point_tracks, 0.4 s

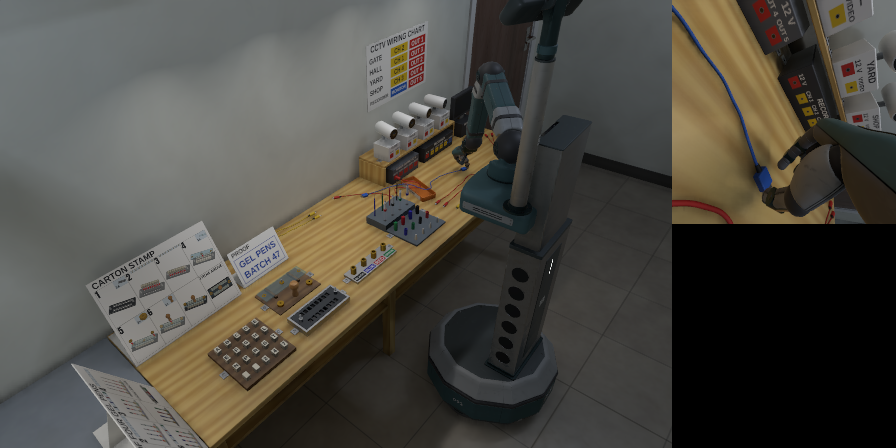R 613 -287 2370, 44 56 71, -54 -47 70, 16, tips 15 25 125, 15 69 126, 6 44 74. Base. Camera 1243, -6 -80 -59
0: (456.0, 146.6, 2.285)
1: (465.3, 164.7, 2.357)
2: (459.8, 161.8, 2.383)
3: (0.015, 0.025, 0.125)
4: (0.015, 0.069, 0.126)
5: (0.006, 0.044, 0.074)
base: (0.000, 0.000, 0.000)

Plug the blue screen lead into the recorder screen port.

0: (453.8, 139.6, 2.207)
1: (462.4, 158.9, 2.282)
2: (456.7, 155.9, 2.306)
5: (0.006, 0.043, 0.074)
